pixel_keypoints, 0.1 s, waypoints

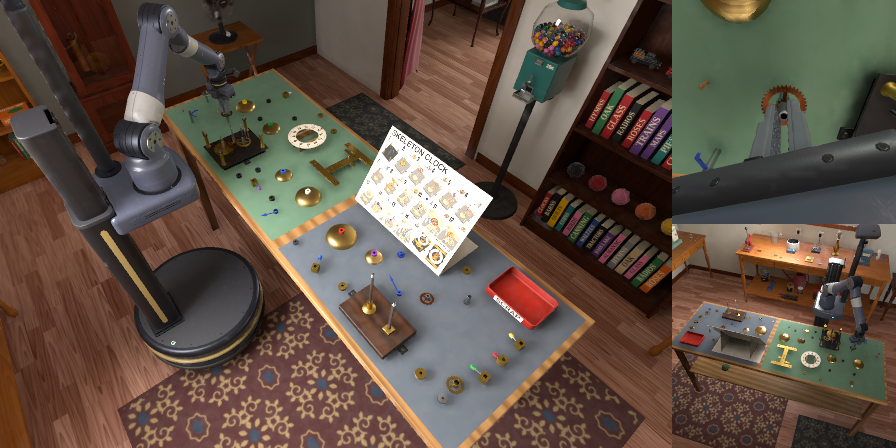R -476 -494 1759, 1 64 76, 86 38 -33, 11. Base. Camera 1099, -1 -64 -77

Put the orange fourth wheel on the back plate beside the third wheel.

R383287495388324494390326497 B500501500
